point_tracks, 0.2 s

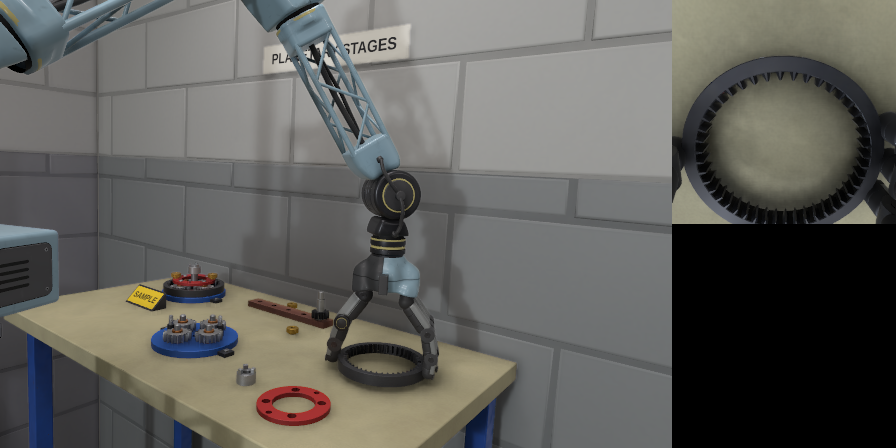R 80 225 858, -4 99 11, 98 5 -17, 148, tips 0 -87 177, 30 78 179, 0 84 178, -30 78 179. Base. Camera 348, 5 -99 -11
0: (384.9, 285.4, 0.845)
1: (333.8, 348.7, 0.872)
2: (431.0, 358.4, 0.843)
3: (0.000, -0.087, 0.177)
4: (0.030, 0.078, 0.179)
5: (0.000, 0.084, 0.178)
6: (-0.030, 0.078, 0.179)
base: (0.000, 0.000, 0.000)

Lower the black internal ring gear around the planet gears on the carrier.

0: (382.9, 277.8, 0.844)
1: (336.0, 341.8, 0.870)
2: (424.7, 350.5, 0.844)
3: (0.000, -0.055, 0.183)
4: (0.030, 0.060, 0.181)
5: (0.000, 0.066, 0.182)
6: (-0.030, 0.060, 0.182)
